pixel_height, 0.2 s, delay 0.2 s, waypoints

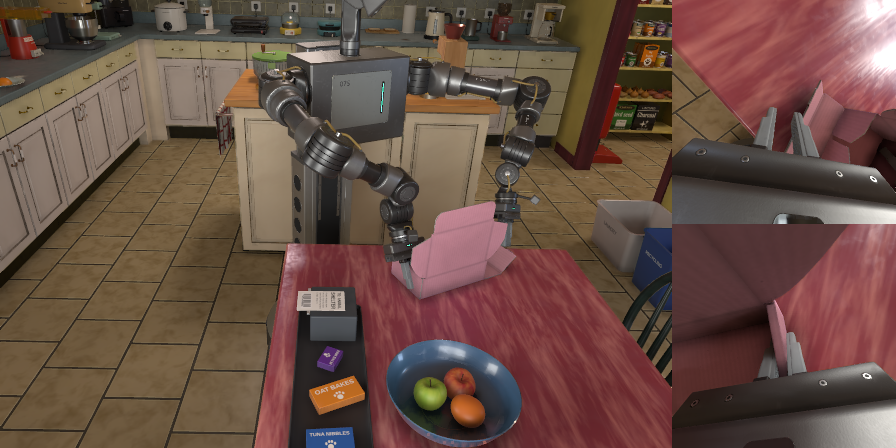R 234 807 1136, 24 84 -48, -89 -1 -46, 9. L 544 787 1337, 0 88 -48, -69 -35 -63, 22. Base. Camera 832, 1 48 88, 100 -3 0

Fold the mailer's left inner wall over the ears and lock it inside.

R413285019498501497491 L496237071482508523502 B500500499
